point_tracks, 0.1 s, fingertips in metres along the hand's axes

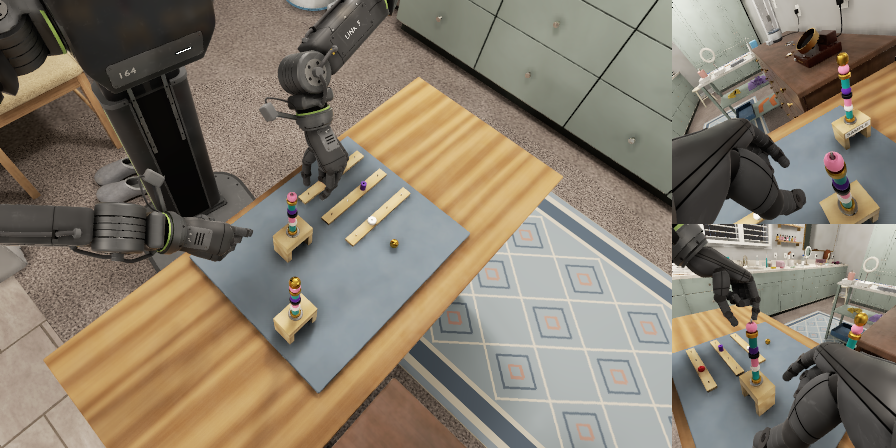R -188 5 797, 11 -10 99, 96 28 -8, 40, tips 13 3 105, 13 75 105, 5 37 62, -9 34 56, -18 33 50. L -38 -67 829, -27 65 72, -72 -63 30, 16, tips 13 -20 104, 13 -60 106, 5 -37 62, -9 -34 55, -18 -32 50. Base. Camera 892, 7 -49 -87
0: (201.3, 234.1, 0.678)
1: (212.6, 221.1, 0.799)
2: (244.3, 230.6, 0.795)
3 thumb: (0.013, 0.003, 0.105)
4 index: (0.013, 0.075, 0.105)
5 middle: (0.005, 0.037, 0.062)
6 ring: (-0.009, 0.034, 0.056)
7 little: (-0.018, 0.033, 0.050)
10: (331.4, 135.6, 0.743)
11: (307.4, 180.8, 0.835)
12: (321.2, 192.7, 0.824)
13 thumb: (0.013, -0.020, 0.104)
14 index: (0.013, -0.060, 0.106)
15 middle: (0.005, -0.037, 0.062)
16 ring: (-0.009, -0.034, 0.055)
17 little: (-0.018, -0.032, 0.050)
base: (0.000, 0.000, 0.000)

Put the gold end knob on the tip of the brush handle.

0: (245.0, 241.9, 0.716)
1: (252.0, 228.0, 0.835)
2: (274.5, 233.5, 0.833)
3 thumb: (0.013, 0.016, 0.105)
4 index: (0.013, 0.062, 0.105)
7 little: (-0.018, 0.032, 0.050)
10: (354.8, 155.7, 0.777)
11: (332.8, 194.8, 0.875)
12: (346.4, 206.4, 0.864)
13 thumb: (0.013, -0.019, 0.104)
17 little: (-0.018, -0.032, 0.049)
